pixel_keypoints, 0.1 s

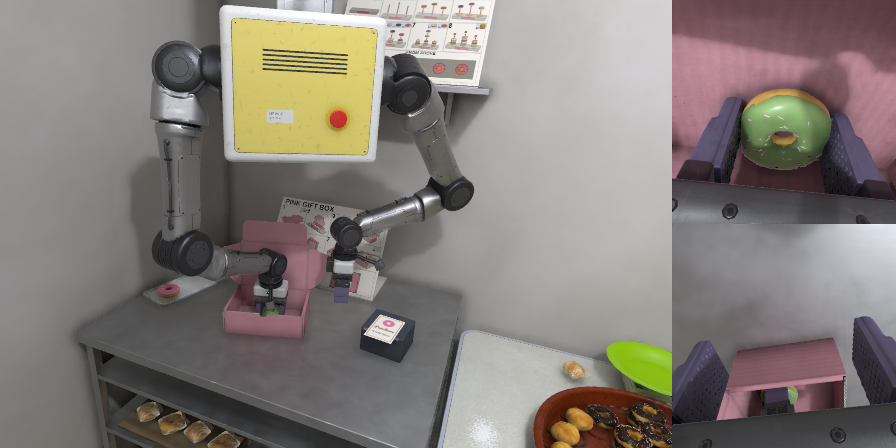R 18 186 1204, -6 94 34, -6 34 -94, 94. L -198 268 1298, -5 90 43, -100 -8 4, 58. Base. Camera 722, 5 -94 -34

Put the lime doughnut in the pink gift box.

R508538500506582500504611500 L434579500419626500451630500
